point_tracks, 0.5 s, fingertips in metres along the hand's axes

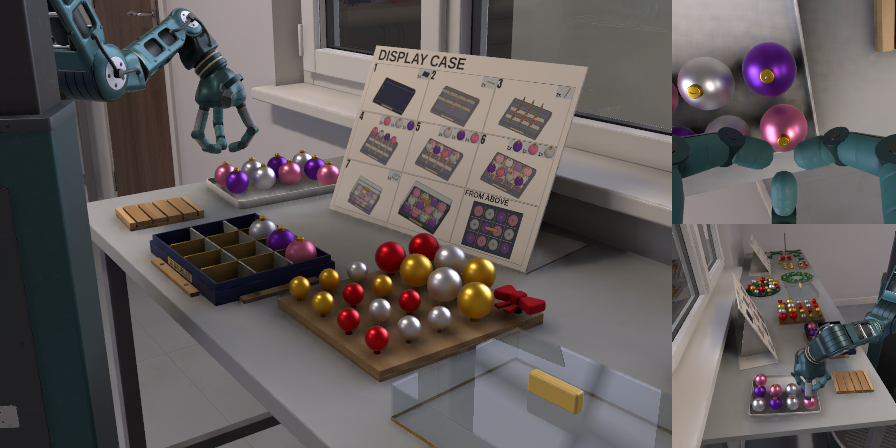R -217 -140 1556, 3 95 32, -97 -5 23, 17, tips 0 -17 136, 15 8 136, -14 8 136. Base. Camera 449, -3 -94 -33
0: (219.0, 89.4, 1.517)
1: (232.5, 151.4, 1.551)
2: (214.5, 150.8, 1.560)
3 thumb: (0.000, -0.017, 0.136)
4 index: (0.015, 0.008, 0.136)
5 middle: (-0.014, 0.008, 0.136)
base: (0.000, 0.000, 0.000)

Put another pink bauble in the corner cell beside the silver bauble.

0: (220.0, 98.5, 1.522)
1: (233.3, 160.1, 1.558)
2: (215.5, 159.4, 1.566)
4 index: (0.015, 0.009, 0.136)
5 middle: (-0.014, 0.009, 0.136)
